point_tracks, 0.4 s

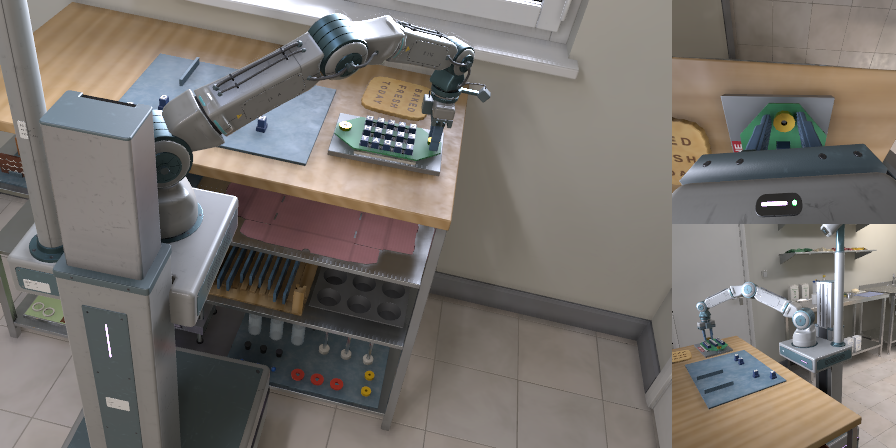R 235 -201 1693, -11 75 65, -7 65 -76, 37. Base. Camera 971, 11 -75 -65
0: (443.3, 96.1, 1.615)
1: (432.2, 133.0, 1.714)
2: (433.2, 146.1, 1.671)
base: (0.000, 0.000, 0.000)

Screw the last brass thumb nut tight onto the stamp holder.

0: (443.4, 96.2, 1.615)
1: (429.9, 133.0, 1.714)
2: (435.7, 146.4, 1.672)
